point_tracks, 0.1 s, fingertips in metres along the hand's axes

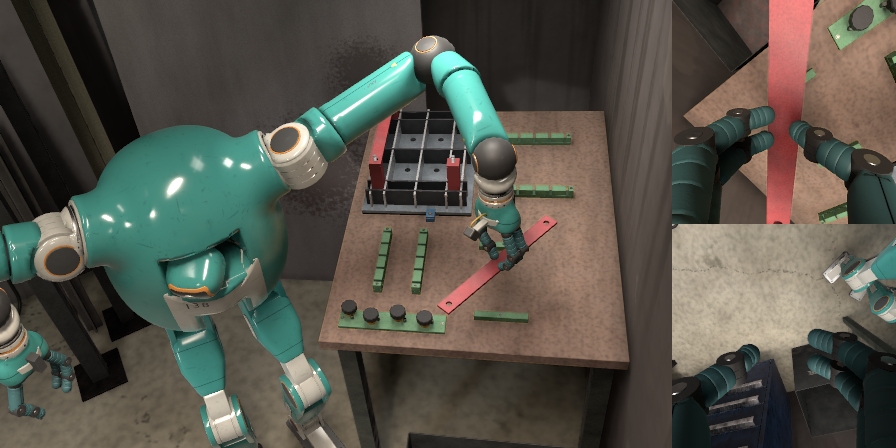R -482 290 1259, 14 71 69, 42 -68 61, 39, tips 0 -29 146, 12 27 147, -12 27 147. L 307 61 1406, 18 72 67, -64 -43 64, 11, tips 0 13 144, 12 -15 146, -12 -16 146. Base. Camera 1267, -14 -71 -69
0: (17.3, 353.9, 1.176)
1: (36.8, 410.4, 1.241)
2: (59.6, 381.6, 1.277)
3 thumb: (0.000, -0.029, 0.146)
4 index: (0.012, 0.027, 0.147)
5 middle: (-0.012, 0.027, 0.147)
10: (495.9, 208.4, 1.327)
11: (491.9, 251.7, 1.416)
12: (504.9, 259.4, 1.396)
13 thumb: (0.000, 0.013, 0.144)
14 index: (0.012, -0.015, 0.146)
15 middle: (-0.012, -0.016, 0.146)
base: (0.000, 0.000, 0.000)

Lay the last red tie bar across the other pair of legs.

0: (17.5, 353.3, 1.176)
1: (36.9, 410.0, 1.241)
2: (59.8, 381.1, 1.277)
4 index: (0.012, 0.028, 0.147)
5 middle: (-0.012, 0.028, 0.147)
10: (496.0, 207.6, 1.326)
11: (494.3, 252.4, 1.413)
12: (502.6, 257.2, 1.400)
13 thumb: (0.000, -0.014, 0.127)
14 index: (0.012, 0.008, 0.134)
15 middle: (-0.012, 0.007, 0.135)
base: (-0.004, 0.005, 0.043)
